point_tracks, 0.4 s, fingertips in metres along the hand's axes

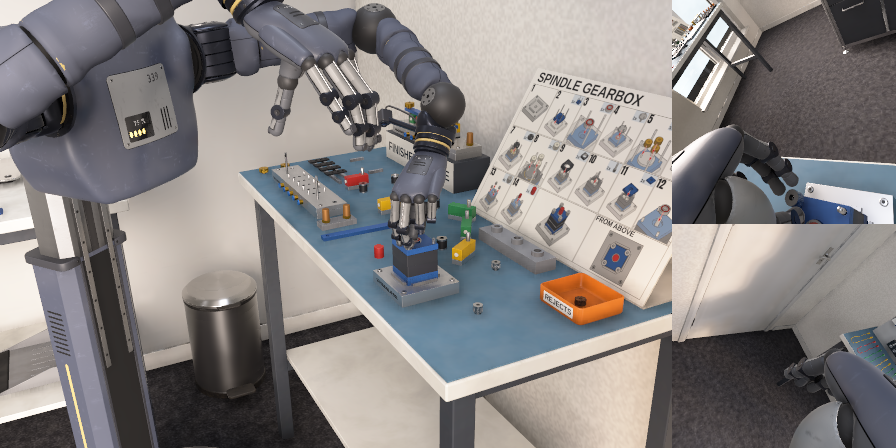R -15 -101 748, 5 92 38, 87 15 -47, 96, tips 15 -12 123, 21 106 124, 4 106 125, -13 107 122, -28 104 102. L 120 18 1153, 5 92 40, 49 -37 79, 18, tips 15 -31 125, 23 -63 125, 6 -63 126, -10 -40 65, -21 -39 59. Base. Camera 575, -5 -92 -38
0: (313.9, 12.4, 0.702)
1: (276.0, 124.6, 0.776)
2: (369.6, 133.5, 0.721)
3 thumb: (0.015, -0.012, 0.123)
4 index: (0.021, 0.106, 0.124)
5 middle: (0.004, 0.106, 0.125)
6 ring: (-0.013, 0.107, 0.122)
7 little: (-0.028, 0.104, 0.102)
10: (407.6, 164.9, 1.105)
11: (412.7, 229.8, 1.168)
12: (403.3, 238.5, 1.138)
13 thumb: (0.015, -0.031, 0.125)
14 index: (0.023, -0.063, 0.125)
15 middle: (0.006, -0.063, 0.126)
16 ring: (-0.010, -0.040, 0.065)
17 little: (-0.021, -0.039, 0.059)
base: (0.000, 0.000, 0.000)

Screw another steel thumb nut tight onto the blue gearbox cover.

0: (313.7, 12.4, 0.702)
1: (275.9, 124.8, 0.775)
2: (369.5, 133.6, 0.720)
10: (406.4, 164.8, 1.106)
11: (406.3, 229.7, 1.170)
12: (408.4, 238.9, 1.135)
16 ring: (-0.010, -0.040, 0.066)
17 little: (-0.021, -0.039, 0.060)
